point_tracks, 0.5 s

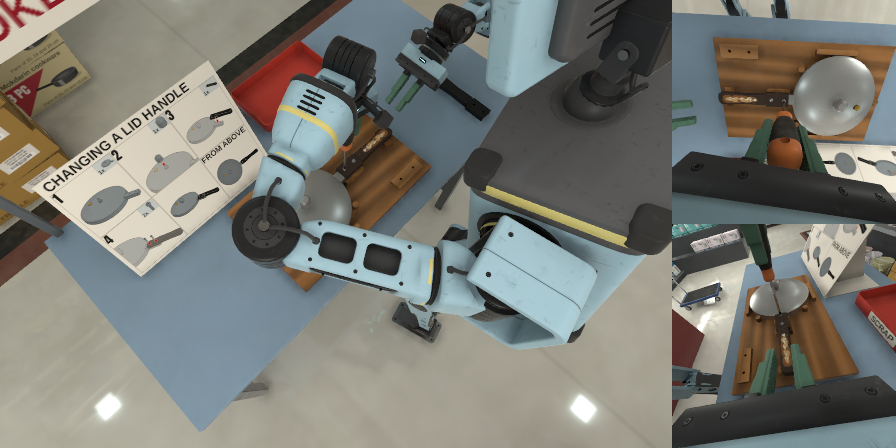R 140 -286 988, -59 75 29, -72 -65 24, 20. L 21 -189 881, 0 35 94, -82 54 -20, 33. Base. Camera 952, 0 -35 -94
0: (427.5, 57.4, 0.953)
1: (400.7, 106.7, 0.983)
2: (387.8, 96.7, 0.992)
10: (346.7, 96.9, 0.769)
11: (334.7, 139.4, 0.876)
12: (355.2, 127.1, 0.887)
base: (0.000, 0.000, 0.000)

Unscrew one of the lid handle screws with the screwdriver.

0: (427.3, 57.3, 0.953)
1: (400.6, 106.6, 0.983)
2: (387.7, 96.6, 0.993)
10: (346.4, 97.1, 0.772)
11: (343.9, 137.6, 0.881)
12: (346.0, 129.5, 0.888)
